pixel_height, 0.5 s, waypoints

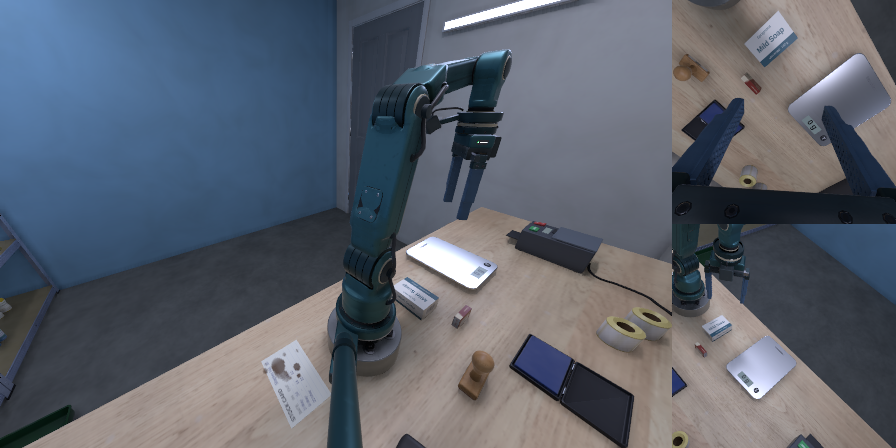R 248 180 431, 0 100 0, 14 0 99, 80. Camera 435, 0 47 89, 100 0 0

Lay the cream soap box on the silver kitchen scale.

R451218225505513511500
